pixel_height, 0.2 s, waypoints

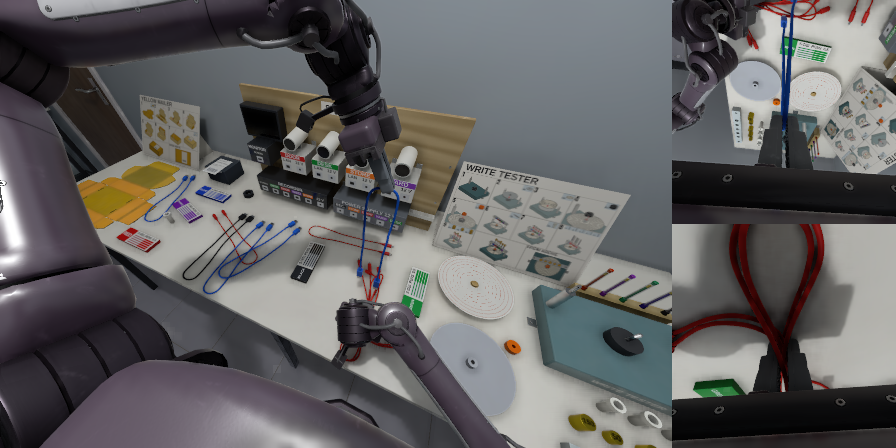R 79 635 243, 21 90 39, -88 0 47, 6. L 88 237 323, 42 90 -15, 33 0 94, 3. Base. Head 24 46. Camera 654, 0 72 69, 100 0 0

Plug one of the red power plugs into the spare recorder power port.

R364318019500500500499 L386183417500500500497 B500500500
